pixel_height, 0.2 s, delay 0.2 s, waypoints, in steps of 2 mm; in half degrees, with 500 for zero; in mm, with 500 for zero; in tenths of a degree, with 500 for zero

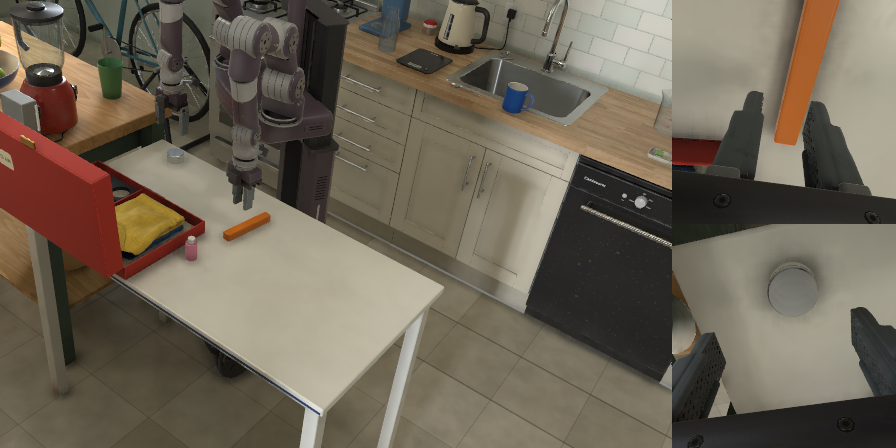R -392 1121 2031, 1 100 0, 81 0 -59, 94. L -128 1154 1686, 0 100 -1, 75 -1 -66, 32. Base. Camera 2048, 7 58 81, 99 -12 0

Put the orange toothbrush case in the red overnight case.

R171124463500501500500 L247206439500496501528 B500500500
